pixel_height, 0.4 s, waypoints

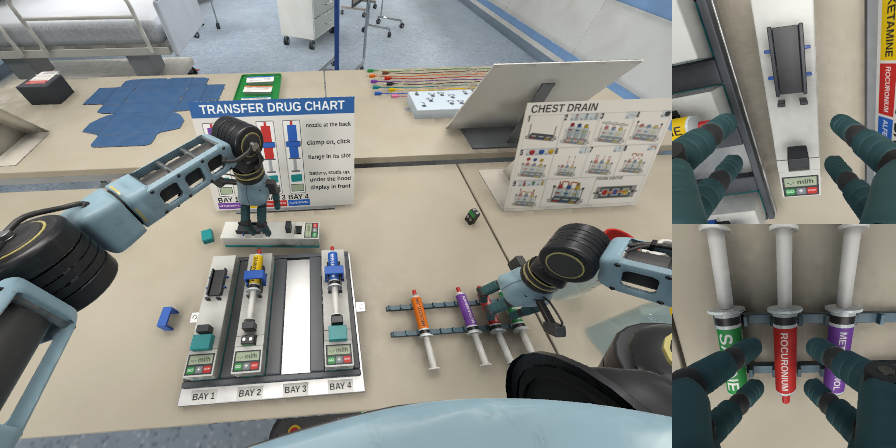R 349 551 202, 0 100 0, -100 0 -6, 32, tips 19 -24 131, 19 24 131, -19 24 131, -19 -24 131. L -174 500 406, 1 100 -1, 13 1 99, 69, tips 19 42 131, 19 -43 131, -19 -42 131, -19 42 131. Base. Camera 611, 0 79 61, 100 0 0

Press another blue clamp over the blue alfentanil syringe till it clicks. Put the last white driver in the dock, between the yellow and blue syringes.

R498305060500500500501t500500500i500500500m500500500r500500500 L267218091501486501501t500500500i500500500m500500500r500499500 B500500500
